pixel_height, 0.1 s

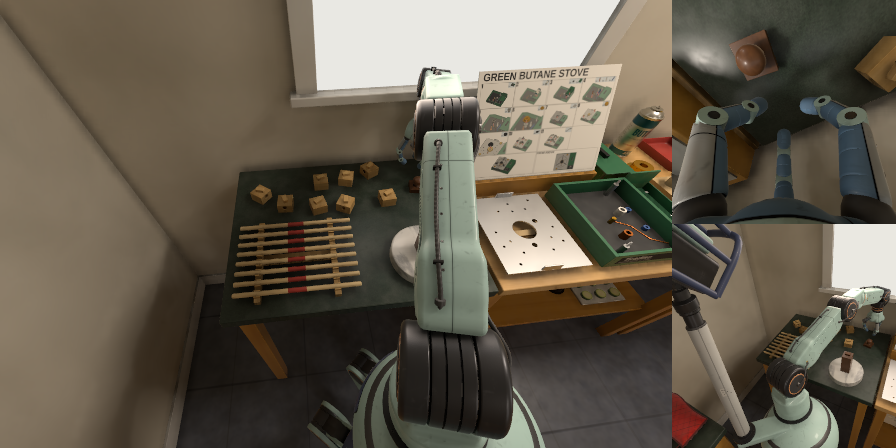R 256 615 770, 0 100 0, -60 0 80, 43, tips 0 -30 147, 26 15 147, -26 15 146. Base. Head -52 51. Camera 682, 0 78 63, 100 0 0

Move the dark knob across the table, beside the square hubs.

R415160076500506500501t500500500i500500500m500500500 B500500500
